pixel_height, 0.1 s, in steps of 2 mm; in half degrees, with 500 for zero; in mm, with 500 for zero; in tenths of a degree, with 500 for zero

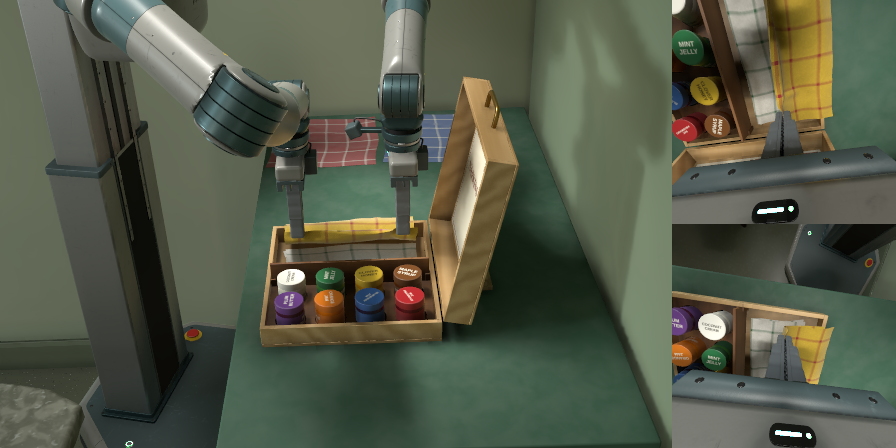R -118 871 1398, 0 100 0, 1 0 100, 2. L 77 872 1395, 0 100 0, 1 0 100, 2. Base. Camera 1751, -3 52 85, 100 5 0

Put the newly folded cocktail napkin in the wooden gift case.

R296236435500500500498 L403232435500500499503 B500500500
